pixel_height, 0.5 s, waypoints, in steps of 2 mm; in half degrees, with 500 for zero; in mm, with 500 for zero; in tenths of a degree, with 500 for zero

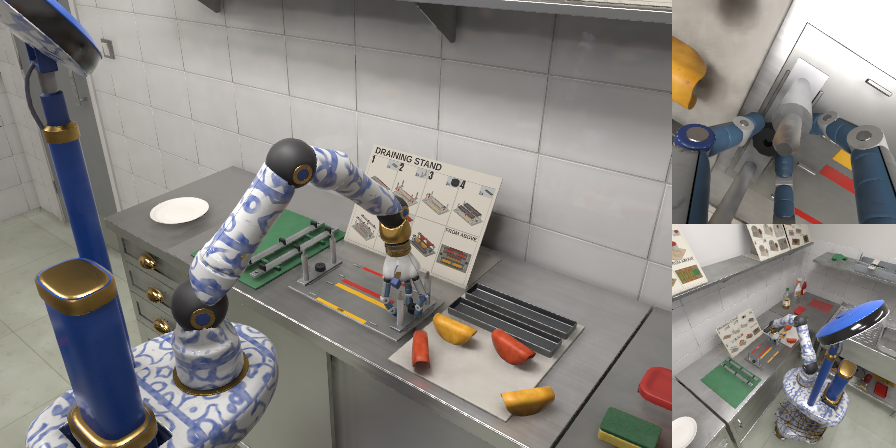R 138 881 1206, 14 98 -12, -73 19 66, 38, tips 0 -29 147, 23 13 147, -23 13 147. Base. Camera 1816, -2 47 88, 100 4 0

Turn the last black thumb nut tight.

R419307470500500500486t500503499i500500500m501501500 B500500500
